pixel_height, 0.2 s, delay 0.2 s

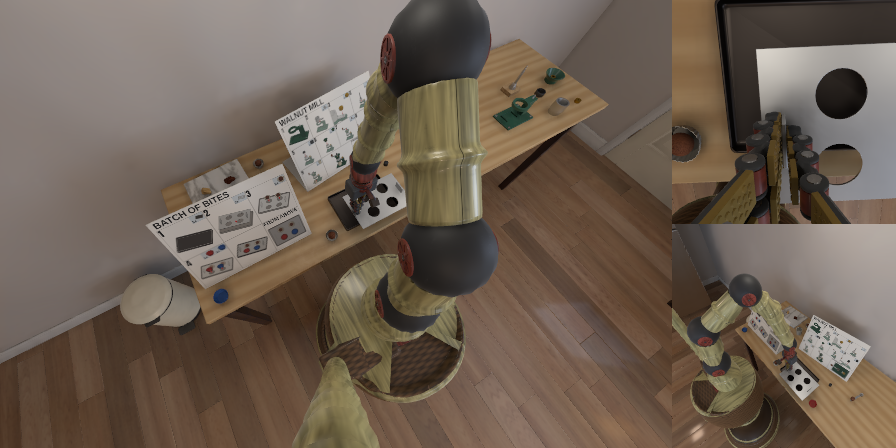R 80 847 445, 0 100 0, 87 0 49, 3. Base. Camera 931, 0 91 41, 100 0 0

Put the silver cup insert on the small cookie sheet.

R352206078500500500497 B500500500
